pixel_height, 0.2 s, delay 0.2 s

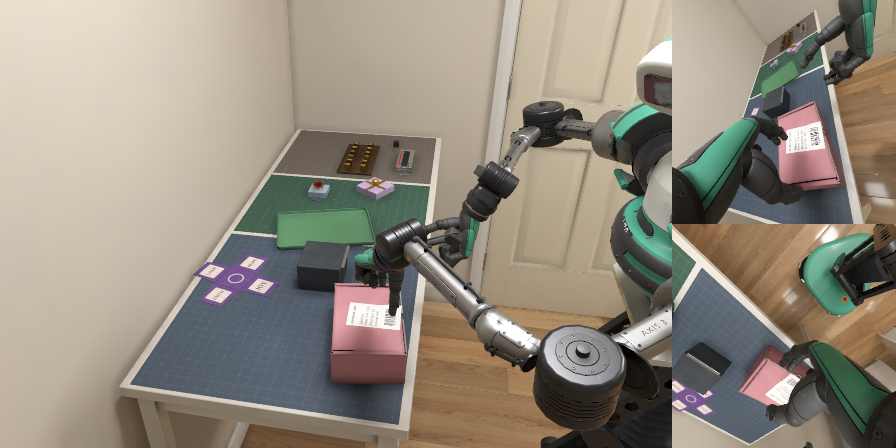R 185 692 1048, -90 42 7, 42 91 -6, 60, tips 15 9 125, 24 84 125, 6 84 125, -10 41 66, -21 39 60. L 83 678 868, 0 100 1, 26 1 -97, 70, tips 15 -4 124, 24 -89 125, 7 -89 125, -10 -40 66, -21 -39 60. Base. Camera 888, -1 51 86, 100 2 0

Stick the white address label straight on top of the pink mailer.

done
